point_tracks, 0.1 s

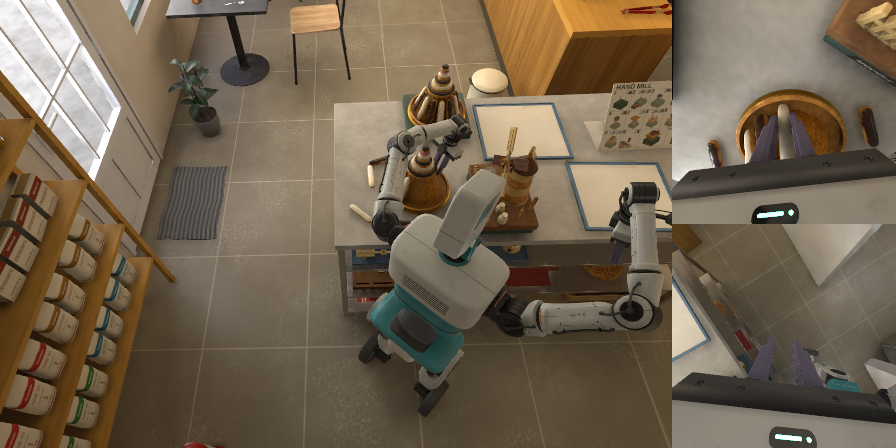R 839 92 1287, 24 65 72, -64 66 -38, 32. L 443 -241 1900, -14 58 81, 58 71 -41, 23. Base. Camera 1565, -4 -53 -85
0: (626.9, 228.0, 1.200)
1: (620.3, 247.9, 1.296)
2: (613.5, 259.9, 1.277)
10: (445.2, 148.7, 1.804)
11: (439.2, 171.5, 1.892)
12: (432.6, 165.0, 1.909)
base: (0.000, 0.000, 0.000)

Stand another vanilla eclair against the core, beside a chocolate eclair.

0: (626.9, 228.0, 1.200)
1: (620.3, 247.9, 1.296)
2: (613.5, 259.9, 1.276)
10: (444.9, 148.9, 1.805)
11: (440.1, 172.8, 1.889)
12: (431.2, 164.1, 1.913)
